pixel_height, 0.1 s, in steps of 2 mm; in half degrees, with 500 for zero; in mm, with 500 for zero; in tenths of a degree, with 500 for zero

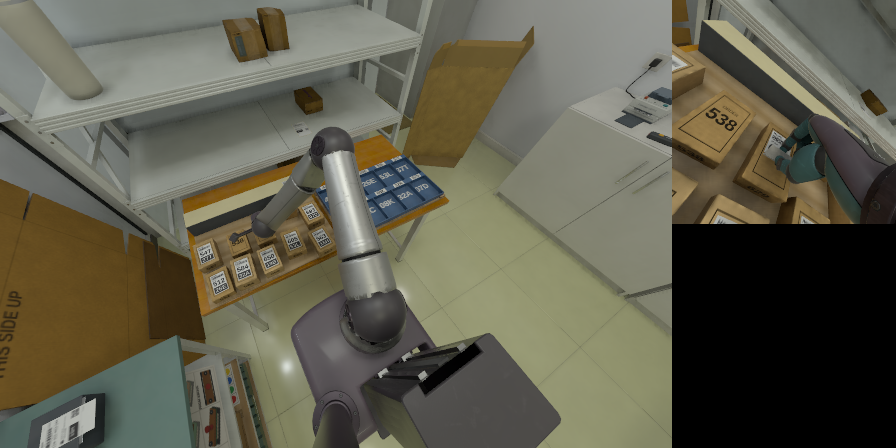R -306 793 500, -5 100 8, -49 -9 87, 0, tips 16 41 123, 16 57 125, 6 44 68, -10 41 61, -21 40 55. Base. Camera 1619, 0 83 56, 100 0 0

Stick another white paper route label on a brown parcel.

R262229412498500499510t499486502i499506500m500500502r500500502l500499502
